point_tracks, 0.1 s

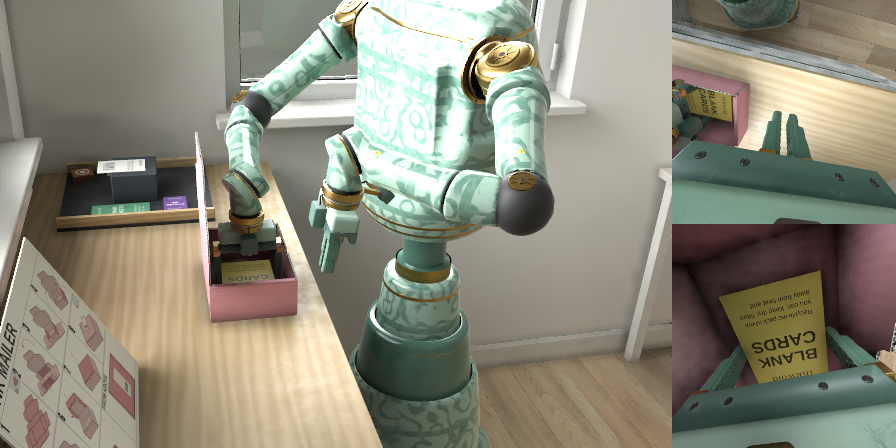R -179 110 1592, -3 89 46, 98 -7 20, 107. L -15 68 1354, -19 86 47, 20 50 -84, 9. Base. Camera 839, 4 -89 -45
0: (245.9, 224.5, 1.538)
1: (215.9, 279.4, 1.579)
2: (278.1, 274.0, 1.605)
10: (339.3, 201.6, 1.298)
11: (327.9, 266.6, 1.342)
12: (324.6, 257.4, 1.367)
base: (0.000, 0.000, 0.000)

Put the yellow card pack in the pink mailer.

0: (245.9, 226.3, 1.541)
1: (215.1, 281.0, 1.582)
2: (278.5, 275.8, 1.608)
10: (339.3, 201.4, 1.298)
11: (327.9, 266.5, 1.342)
12: (324.6, 257.2, 1.367)
